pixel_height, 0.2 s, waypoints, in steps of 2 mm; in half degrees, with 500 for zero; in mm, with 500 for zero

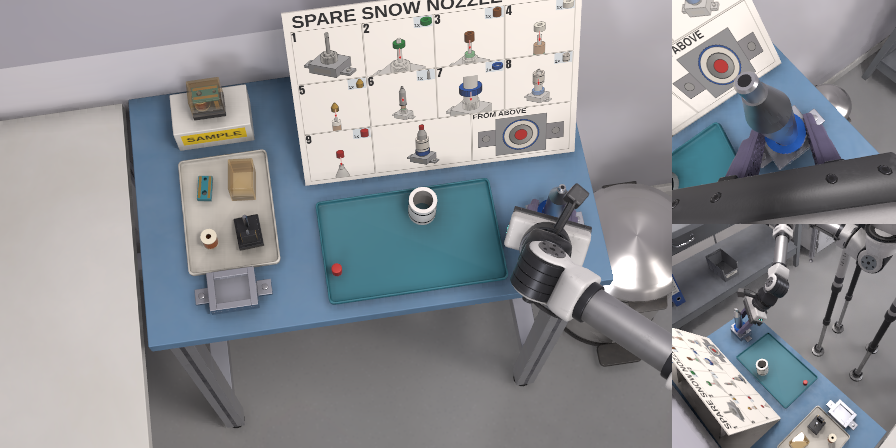R 256 1553 596, 21 73 65, 95 0 -30, 45. Camera 2465, -4 94 35, 100 4 0

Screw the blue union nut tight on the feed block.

R552212456500501500514
